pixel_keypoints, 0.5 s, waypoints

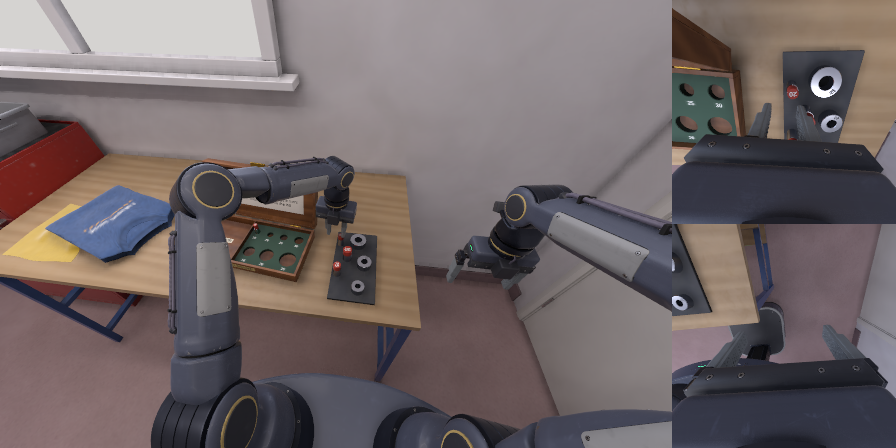R 320 125 551, 0 68 73, 99 10 -10, 110. L 1 24 780, -1 68 73, 97 18 -16, 36. Base. Head 8 47. Camera 1480, 0 -68 -73

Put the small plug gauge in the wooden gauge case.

R667532500611576500671587500 L505467524513510522496505522 B500500500
